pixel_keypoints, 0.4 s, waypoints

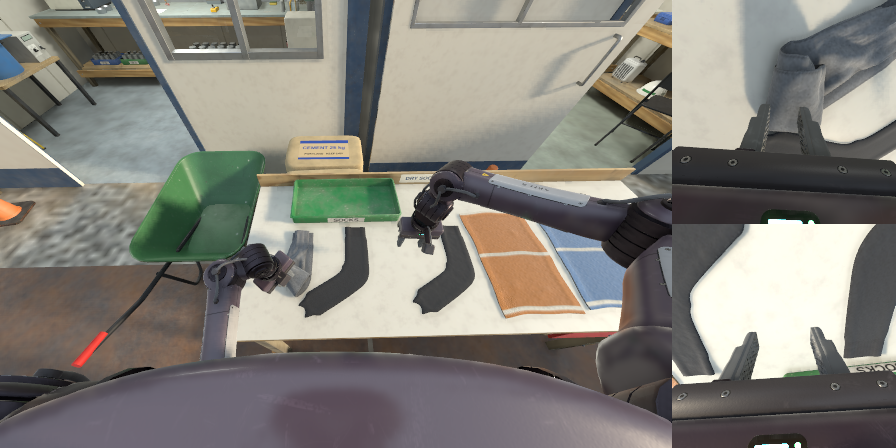R 236 60 715, 0 51 86, -100 -3 2, 55. L -159 176 719, 15 42 89, 60 -75 26, 29. Base. Head 0 54. Camera 1576, 0 -58 -81

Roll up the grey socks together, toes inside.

R585498500 L437573547459574540444596538 B500500500
